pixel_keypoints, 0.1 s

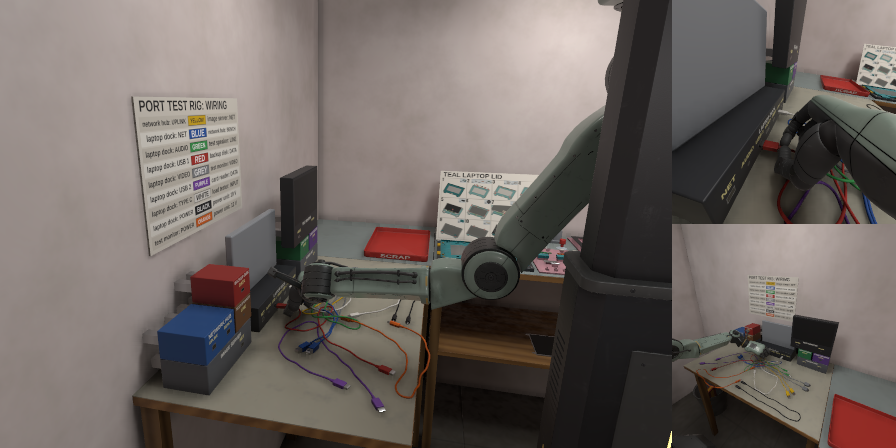R -121 221 1157, -46 71 53, 28 -45 85, 0, tips 22 46 129, 26 64 132, 8 54 76, -13 51 68. Base. Camera 545, 1 -96 -27

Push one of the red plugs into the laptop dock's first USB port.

R469580496450627499453620499t504524485i504477482m500500500r500501499 B500500500
